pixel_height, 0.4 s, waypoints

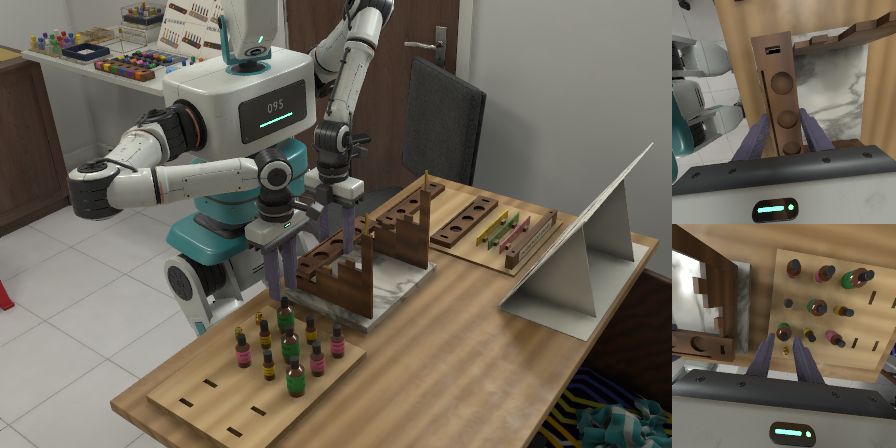R -128 801 1126, 0 100 0, -60 0 -80, 34. L -25 836 1343, 0 100 0, 80 0 -60, 56. Base. Camera 922, -2 51 86, 100 3 0

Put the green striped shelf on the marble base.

R282287121 L336245078500501500490 B500500500
